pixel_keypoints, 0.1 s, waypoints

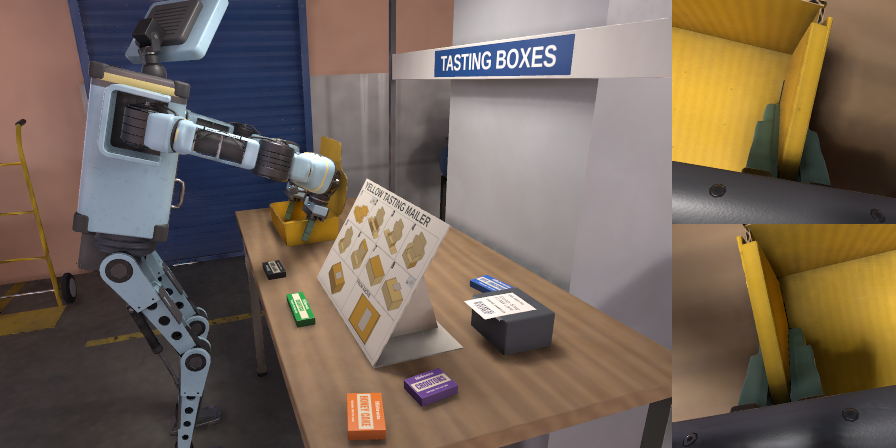R -103 40 1484, -35 92 17, -31 -29 91, 10. L -186 -31 1720, -32 93 18, -31 -28 91, 9. Base. Camera 1326, -4 -95 -31

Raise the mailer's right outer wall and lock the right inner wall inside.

R481475502469527504468524498 L461447506450490501450492507 B500500500
